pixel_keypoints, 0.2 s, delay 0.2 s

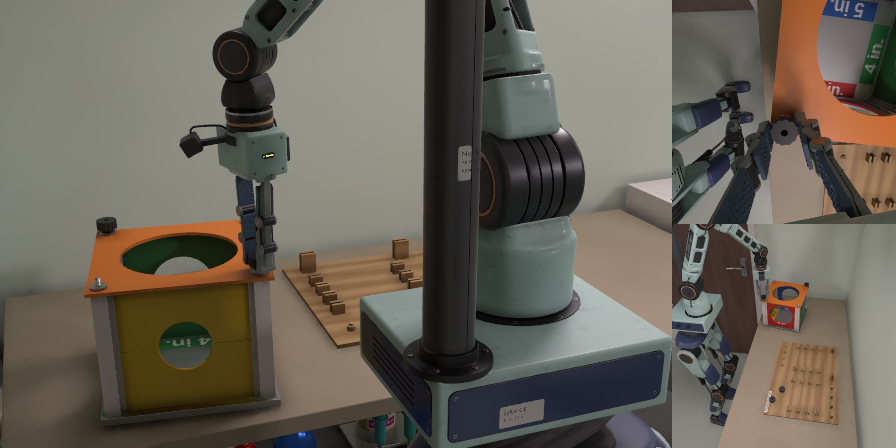R -109 40 1255, 3 94 34, -53 -28 80, 30. Base. Camera 696, -2 -94 -33

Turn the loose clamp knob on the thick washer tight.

R418419499419545509426537491
